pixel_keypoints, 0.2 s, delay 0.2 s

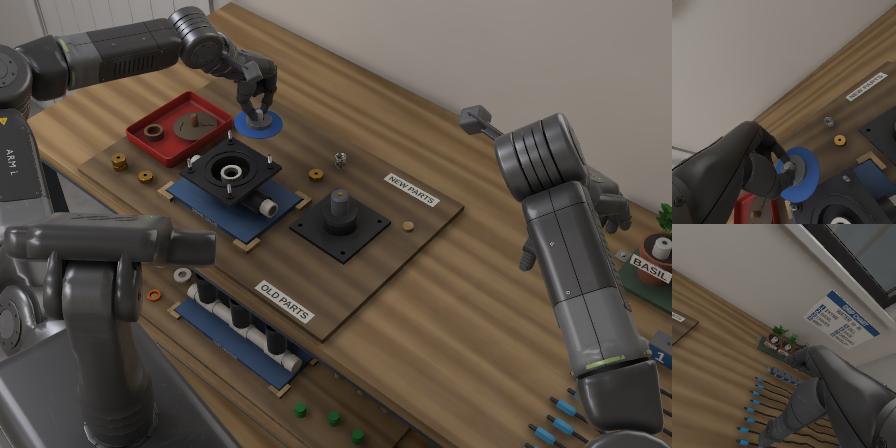R 265 16 994, 0 69 72, 77 -46 44, 96, tips 15 -12 123, 21 106 124, 4 106 125, -13 107 122, -28 104 102. L -133 -195 1450, 0 69 73, -65 56 -52, 2, tips 15 -34 123, 16 -58 124, 7 -44 65, -10 -41 58, -21 -40 52. Base. Camera 1061, 0 -69 -72

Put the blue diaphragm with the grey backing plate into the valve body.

R743405500 L384280461388373464396366462t501487496i502514495m500500498r500499499l500499499 B500500500
